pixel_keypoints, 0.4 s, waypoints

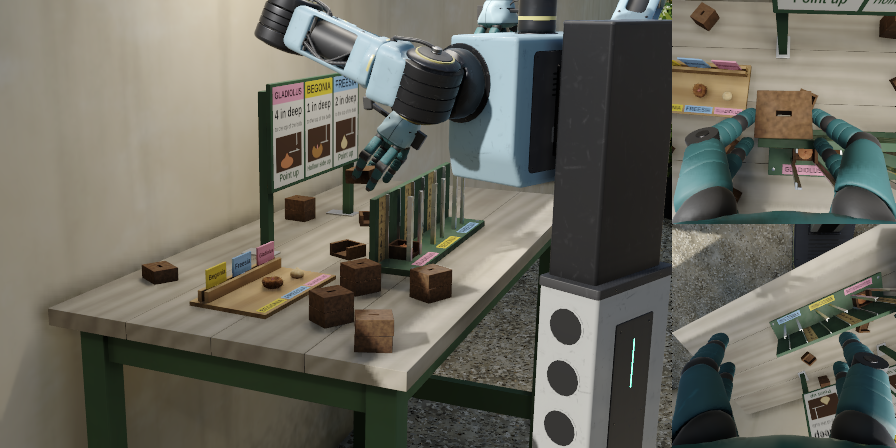R 337 -332 1921, 0 97 23, -75 15 -64, 112, tips 19 -66 131, 19 66 131, -19 66 131, -19 -66 131. L 69 -93 1734, -48 78 39, 40 -21 90, 51, tips 19 33 131, 19 -34 131, -19 -43 131, -19 43 131. Base. Camera 498, 0 -97 -24

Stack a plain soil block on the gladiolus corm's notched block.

R661175500678261500638265500 L609346509582421505572428513t500493499i500513498m500500500r500500500
